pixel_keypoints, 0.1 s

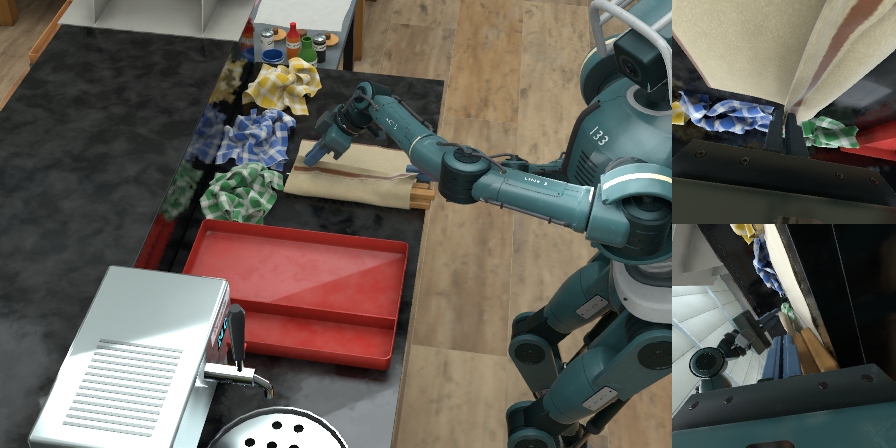R 159 -109 2082, -99 -5 16, 3 89 46, 2. L -52 -138 2094, -60 53 60, -16 66 -73, 6. Base. Camera 1359, 1 -74 -67

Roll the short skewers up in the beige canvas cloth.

R632424500575410499574431501 L509351500473405501475396499 B500500500
